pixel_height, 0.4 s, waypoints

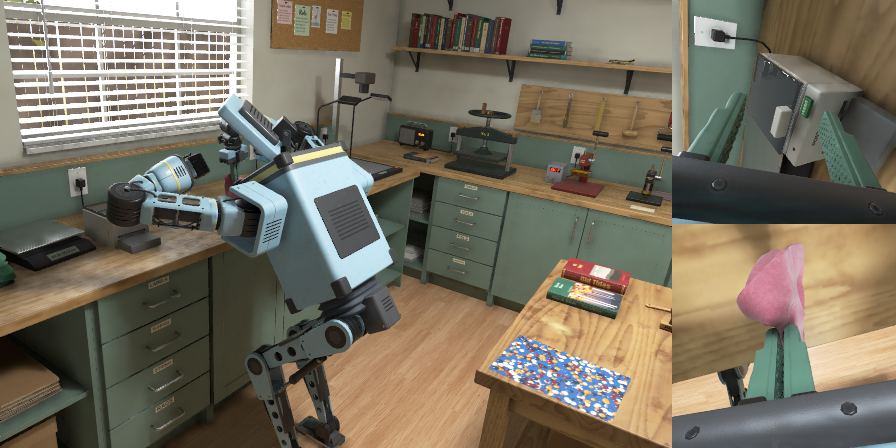R -357 547 1989, 6 99 14, 55 -15 82, 3. L -565 532 1733, -70 52 48, 43 85 -29, 61. Base. Camera 735, 2 34 94, 100 -7 0

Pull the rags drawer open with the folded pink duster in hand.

R235175193500500500497 L161187203500500502500 B500500500
